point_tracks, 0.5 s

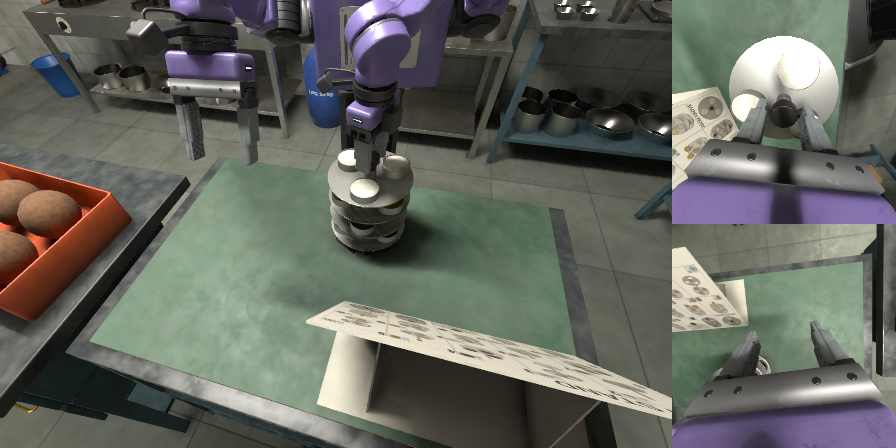R -159 -101 438, -4 90 44, -98 -12 15, 72. L 67 -127 597, 5 63 78, 59 -65 49, 46. Camera 613, -5 -63 -78
0: (209.7, 54.3, 0.384)
1: (252.4, 154.1, 0.431)
2: (192.0, 148.8, 0.445)
10: (373.3, 98.1, 0.504)
11: (379.1, 147.6, 0.614)
12: (360.7, 166.5, 0.581)

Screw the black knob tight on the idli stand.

0: (209.4, 54.2, 0.384)
1: (252.2, 154.0, 0.431)
2: (191.8, 148.7, 0.445)
10: (373.3, 98.0, 0.505)
11: (373.0, 153.8, 0.603)
12: (367.4, 159.5, 0.593)
